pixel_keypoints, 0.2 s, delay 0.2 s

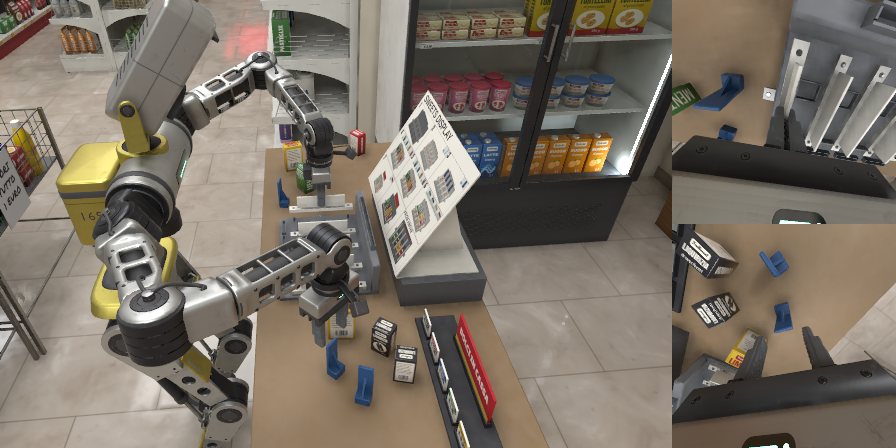R -10 201 923, 1 79 61, -65 47 -60, 50. L -41 -64 1342, 0 79 61, 9 61 -79, 3. Base. Camera 844, -1 -79 -61

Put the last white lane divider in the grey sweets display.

R493589500 L483414508485472510484468505 B500500500
